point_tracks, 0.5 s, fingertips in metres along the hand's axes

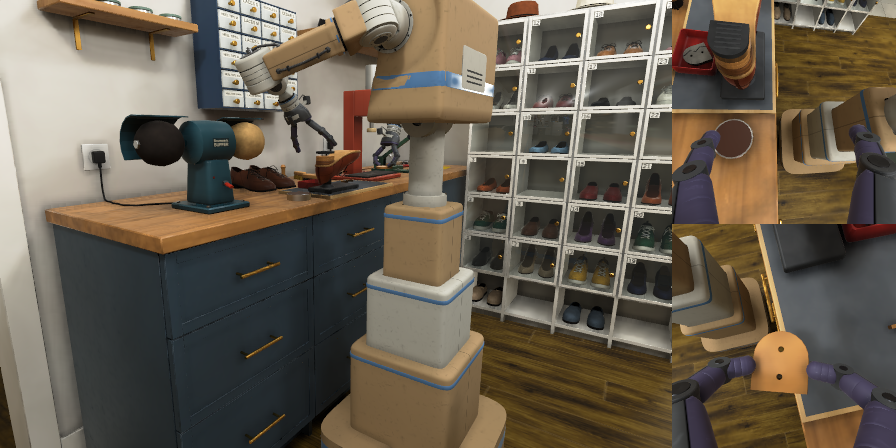R 191 -235 1728, -29 95 -11, -63 -11 77, 46, tips 0 -34 133, 0 28 129. L -70 -253 1363, 45 70 56, 80 -4 -59, 126, tips 0 75 146, 0 -74 147. Base. Camera 1135, 0 -98 -22
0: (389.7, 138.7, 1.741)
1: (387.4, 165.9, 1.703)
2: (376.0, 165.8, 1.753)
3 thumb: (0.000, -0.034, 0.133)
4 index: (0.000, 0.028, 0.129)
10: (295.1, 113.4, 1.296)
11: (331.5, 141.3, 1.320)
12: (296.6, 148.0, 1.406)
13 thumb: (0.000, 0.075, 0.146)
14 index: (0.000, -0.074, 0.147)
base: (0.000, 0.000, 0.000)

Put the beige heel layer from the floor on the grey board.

0: (372.9, 149.4, 1.796)
1: (372.6, 175.9, 1.760)
2: (362.5, 176.0, 1.791)
3 thumb: (0.000, -0.022, 0.129)
4 index: (0.000, 0.012, 0.123)
10: (295.0, 113.3, 1.296)
11: (331.5, 141.2, 1.319)
12: (296.6, 147.9, 1.406)
14 index: (0.000, -0.075, 0.147)
